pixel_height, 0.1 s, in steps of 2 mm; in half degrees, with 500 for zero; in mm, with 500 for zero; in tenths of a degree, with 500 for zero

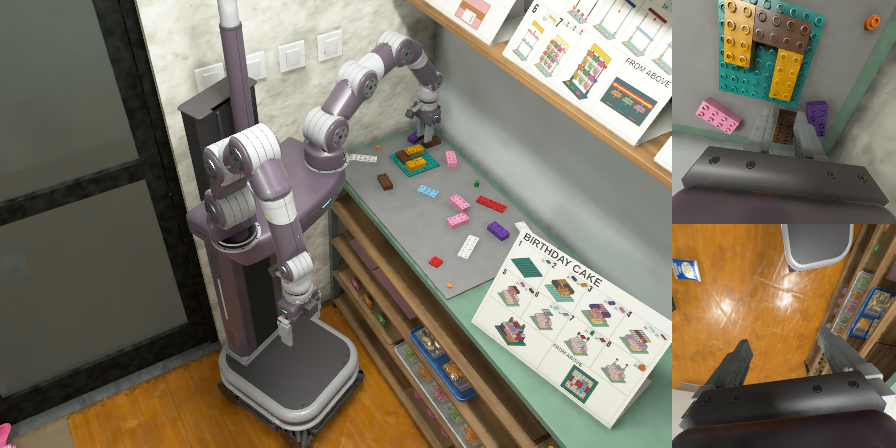R -106 1265 929, 0 100 0, 61 0 79, 94. L 286 1342 1792, 0 100 0, -52 0 85, 31. Base. Camera 2231, -1 70 71, 100 2 0

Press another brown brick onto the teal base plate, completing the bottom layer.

R300325483 L431131442500493499500 B500500500
